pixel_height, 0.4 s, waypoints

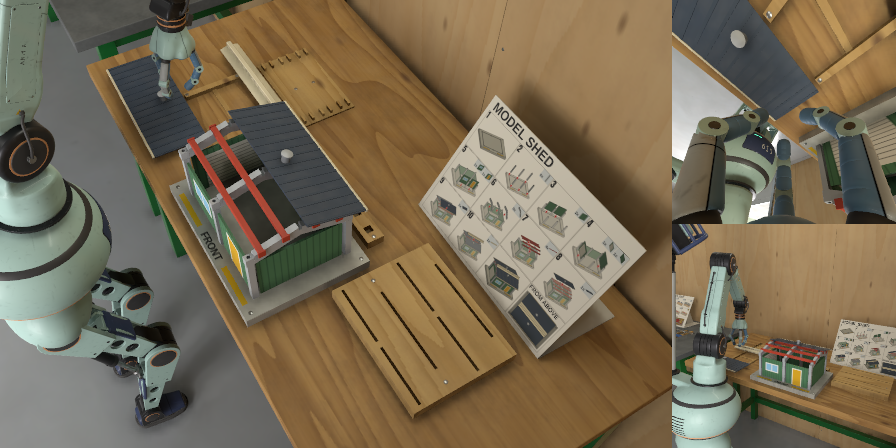R -354 1085 1173, -12 98 -13, 73 0 -68, 41, tips 0 -29 146, 25 15 147, -25 14 147. Base. Camera 1218, 0 81 59, 100 0 0

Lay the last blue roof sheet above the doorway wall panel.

R164077110504553488501t500500500i500500500m500500500
